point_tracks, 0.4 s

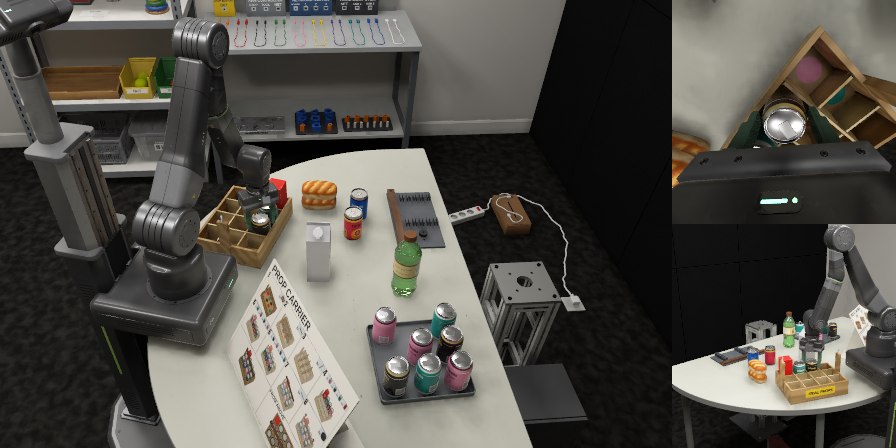R -228 -6 1673, -2 76 65, -88 29 -37, 65. Base. Camera 1184, 2 -76 -65
0: (257.0, 189.5, 1.595)
1: (272.7, 217.1, 1.689)
2: (246.5, 225.2, 1.658)
base: (0.000, 0.000, 0.000)

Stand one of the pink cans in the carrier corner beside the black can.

0: (255.6, 175.0, 1.560)
1: (271.8, 204.0, 1.654)
2: (245.0, 212.0, 1.623)
